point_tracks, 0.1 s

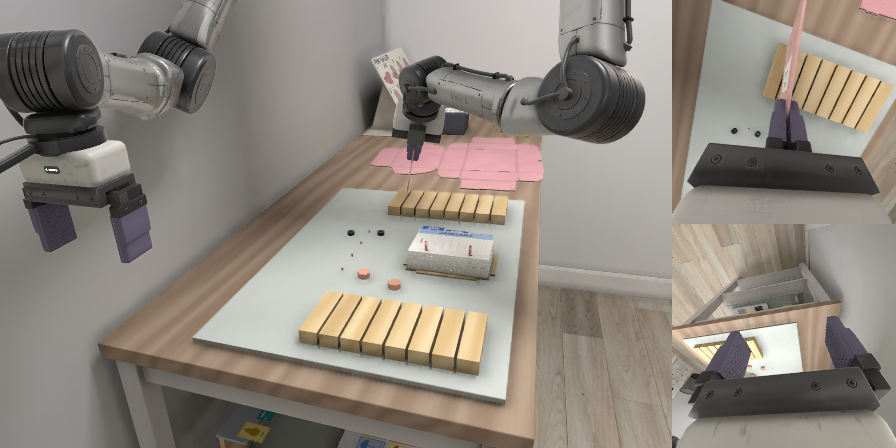R -256 17 544, 6 91 40, -94 -9 34, 94. L 162 -153 1063, 0 61 79, 98 16 -12, 2. Base. Camera 1224, -6 -91 -40
0: (64.2, 127.3, 0.496)
1: (137.7, 244.5, 0.525)
2: (54.1, 233.7, 0.563)
10: (420.4, 103.1, 0.968)
11: (418.2, 150.0, 1.061)
12: (407.6, 148.5, 1.064)
base: (0.000, 0.000, 0.000)

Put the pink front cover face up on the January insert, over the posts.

0: (64.3, 127.3, 0.496)
1: (137.8, 244.5, 0.525)
2: (54.2, 233.8, 0.563)
10: (439.9, 98.5, 0.955)
11: (427.2, 148.6, 1.044)
12: (417.6, 146.6, 1.044)
